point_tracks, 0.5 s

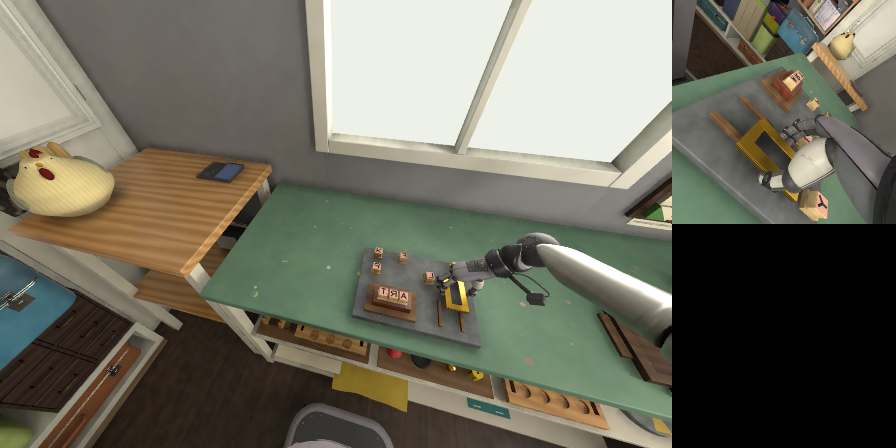R 306 176 576, -3 75 66, -97 -17 16, 47, tips 13 9 105, 19 69 105, 5 69 105, -8 34 51. Base. Camera 575, 0 -70 -72
0: (474.3, 261.5, 0.497)
1: (467.8, 294.1, 0.571)
2: (440.4, 288.3, 0.582)
3: (0.013, 0.009, 0.105)
4: (0.019, 0.069, 0.105)
5: (0.005, 0.069, 0.105)
6: (-0.008, 0.034, 0.051)
base: (0.000, 0.000, 0.000)

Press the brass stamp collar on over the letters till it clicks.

0: (486.7, 245.2, 0.455)
1: (474.4, 282.0, 0.530)
2: (451.5, 277.4, 0.539)
3: (0.014, 0.031, 0.101)
4: (0.019, 0.057, 0.104)
5: (0.005, 0.056, 0.102)
6: (-0.008, 0.034, 0.048)
